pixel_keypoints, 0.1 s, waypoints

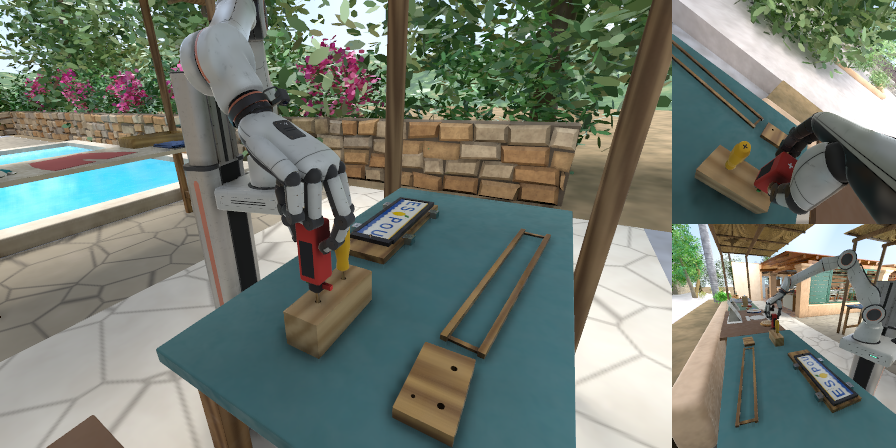R -36 17 523, 4 92 40, 84 18 -51, 41, tips 22 35 177, 34 97 178, 9 98 178, -14 57 94, -30 56 85. Base. Camera 419, -4 -92 -39

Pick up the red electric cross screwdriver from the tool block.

R471403500466510492488518509t500513496i499494498m500495498r500500497l500500497 B500500500
